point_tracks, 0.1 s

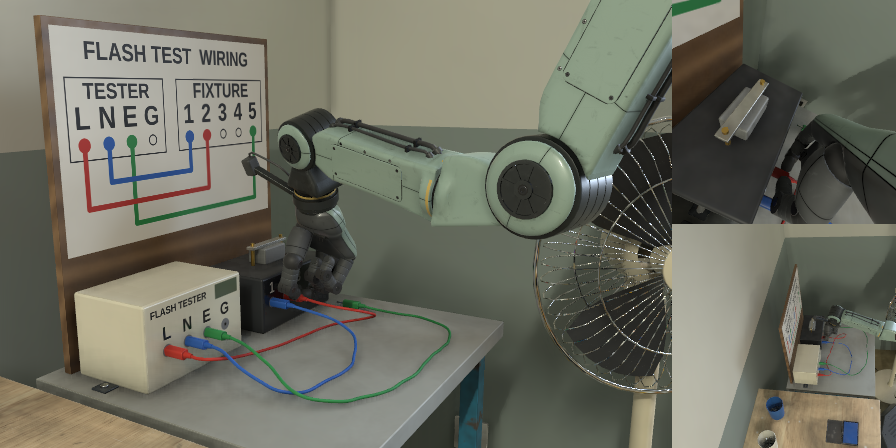R -57 119 1009, -32 95 2, 53 16 83, 1, tips 22 42 129, 24 69 132, 8 54 76, -14 52 67. Base. Camera 1234, 0 -98 -20
0: (322.5, 226.2, 1.007)
1: (293.5, 300.6, 1.001)
2: (301.4, 301.5, 1.018)
3: (0.022, 0.042, 0.129)
4: (0.024, 0.069, 0.132)
5: (0.008, 0.054, 0.076)
6: (-0.014, 0.052, 0.067)
base: (0.000, 0.000, 0.000)

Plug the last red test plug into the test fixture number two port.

0: (322.9, 226.4, 1.007)
1: (292.8, 300.7, 0.998)
2: (302.8, 301.8, 1.020)
3: (0.022, 0.037, 0.128)
4: (0.024, 0.075, 0.131)
5: (0.008, 0.053, 0.078)
6: (-0.014, 0.051, 0.069)
